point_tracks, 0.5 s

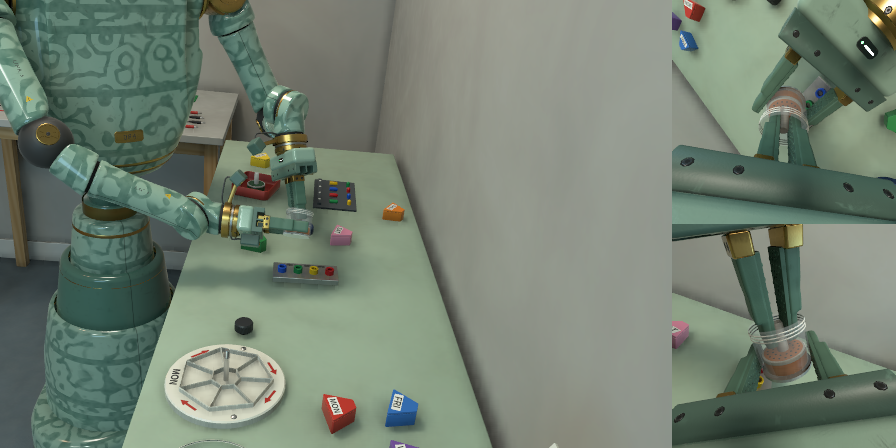R -67 10 1279, 99 12 8, 9 -15 -98, 51. L -73 -19 1282, 12 99 -3, -49 9 87, 11. Base. Camera 688, 11 -89 -44
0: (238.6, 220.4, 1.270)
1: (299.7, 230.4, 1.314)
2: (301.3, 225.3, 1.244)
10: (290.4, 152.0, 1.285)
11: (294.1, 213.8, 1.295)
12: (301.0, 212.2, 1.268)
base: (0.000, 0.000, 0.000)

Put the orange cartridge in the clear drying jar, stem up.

0: (239.5, 217.4, 1.272)
1: (300.6, 226.2, 1.311)
2: (302.0, 221.6, 1.251)
10: (291.4, 147.3, 1.288)
11: (293.8, 209.2, 1.302)
12: (303.1, 207.1, 1.267)
